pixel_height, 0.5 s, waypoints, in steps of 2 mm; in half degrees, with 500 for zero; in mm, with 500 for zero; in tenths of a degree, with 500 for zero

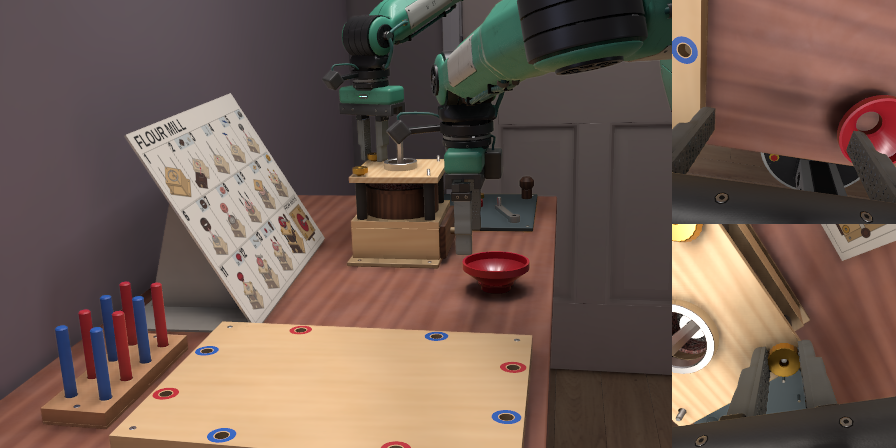R 52 290 1532, 0 100 0, -80 0 61, 24. L 162 328 1124, 0 100 0, 25 0 97, 110. Base. Camera 1253, -1 26 96, 100 6 0

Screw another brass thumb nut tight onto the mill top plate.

R373153482500413500515 L468232463 B500500500
